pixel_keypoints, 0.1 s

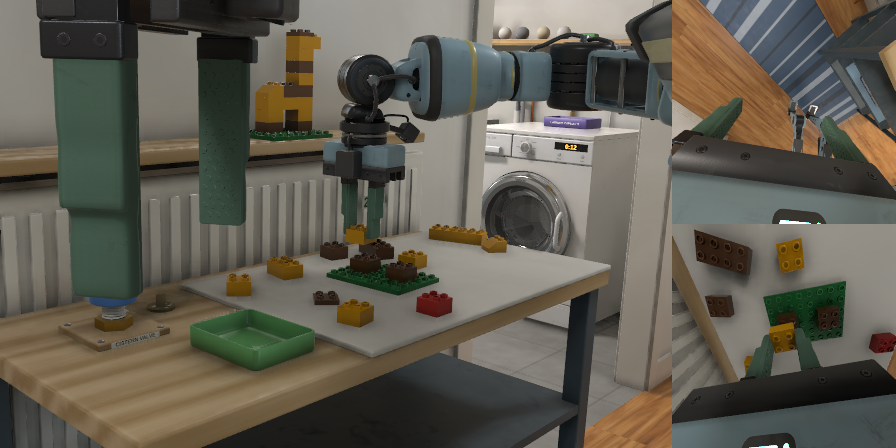R 37 5 1118, -2 98 21, 78 14 -61, 30. L -62 -1 305, -3 98 20, 16 -19 97, 110. Base. Camera 1103, 3 -98 -20

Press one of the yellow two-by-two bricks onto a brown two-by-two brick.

R531391500523514492534518508 L334086501 B500500500
